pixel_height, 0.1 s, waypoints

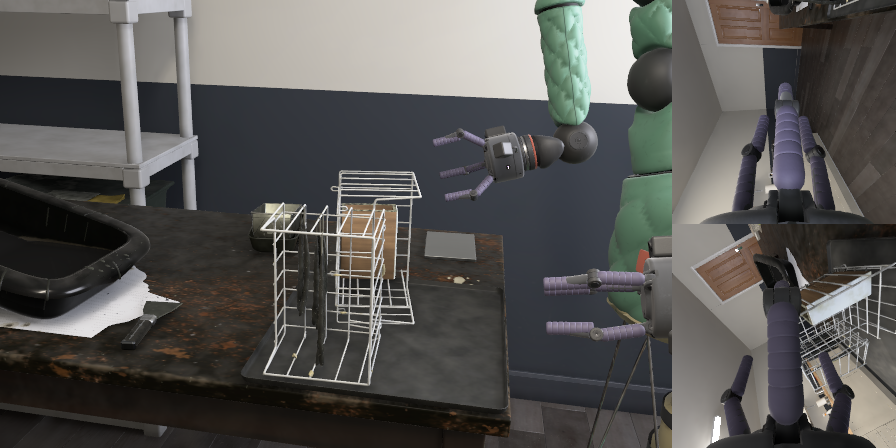R 193 324 1253, -96 26 7, 27 95 13, 102. L 242 319 693, -96 16 24, 26 85 46, 45. Camera 555, 1 32 95, 100 -2 0

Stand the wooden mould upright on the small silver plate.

R440191199506523499500 L556300237500500500500
